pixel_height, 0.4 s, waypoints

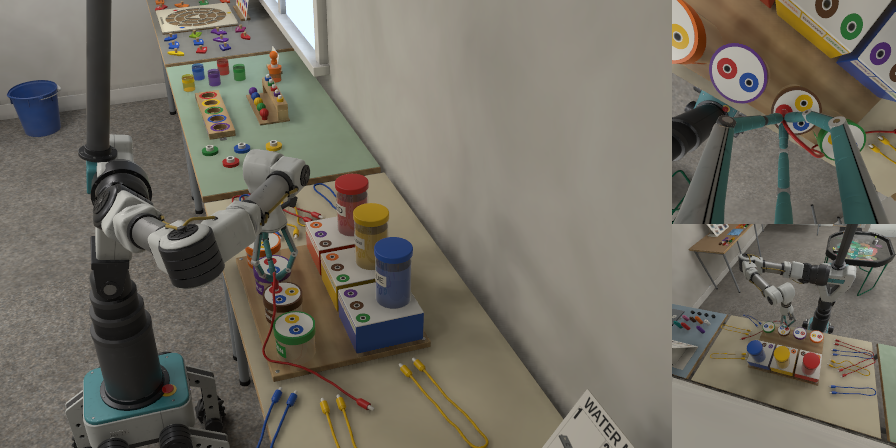R -182 1083 1473, 1 100 0, 34 0 -94, 4, tips 0 -9 198, 8 4 198, -8 4 198. Base. Camera 1224, -2 54 84, 100 3 0

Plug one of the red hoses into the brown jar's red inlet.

R274282122500500500496t500503499i494498498m507497498 B500500500
